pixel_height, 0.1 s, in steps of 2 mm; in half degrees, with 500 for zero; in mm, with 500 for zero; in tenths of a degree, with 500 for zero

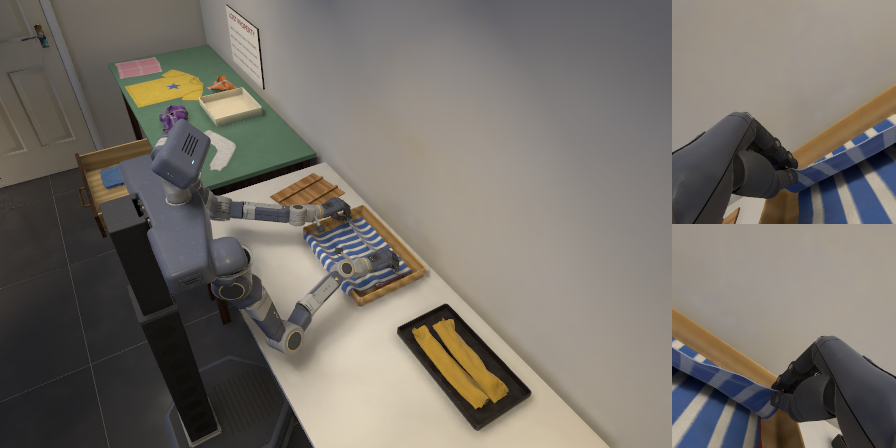R 206 1275 1228, 54 78 32, 67 -63 39, 0, tips 15 38 125, 21 51 126, 4 49 125, -13 47 122, -28 49 109. L 52 1274 1492, 54 78 32, -67 63 -39, 0, tips 15 -37 126, 22 -49 125, 4 -49 126, -12 -47 122, -28 -49 110. Base. Camera 2159, 0 66 75, 100 0 0

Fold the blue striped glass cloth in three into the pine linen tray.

R388264440499500501500t502521492i499488495m501495497r500501500l500500500 L345217440499500501500t502478491i498511495m500507496r500499500l501500500 B500500500
